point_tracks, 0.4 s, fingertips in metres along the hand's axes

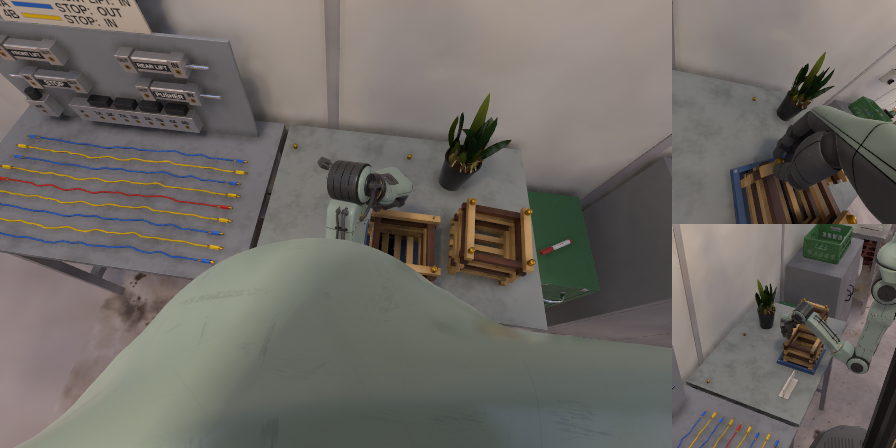R 113 -51 789, 0 45 90, 80 -54 27, 3, tips 19 45 148, 31 69 151, 8 65 149, -14 52 67. Base. Camera 878, 0 -44 -90
0: (386.4, 175.3, 0.682)
1: (376.0, 205.2, 0.786)
2: (382.9, 200.5, 0.792)
3 thumb: (0.019, 0.045, 0.148)
4 index: (0.031, 0.069, 0.151)
5 middle: (0.008, 0.065, 0.149)
6 ring: (-0.014, 0.052, 0.067)
base: (0.000, 0.000, 0.000)

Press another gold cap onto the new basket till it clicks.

0: (385.5, 179.8, 0.694)
1: (375.8, 208.4, 0.798)
2: (381.7, 204.3, 0.804)
3 thumb: (0.022, 0.054, 0.145)
4 index: (0.029, 0.061, 0.148)
5 middle: (0.007, 0.063, 0.148)
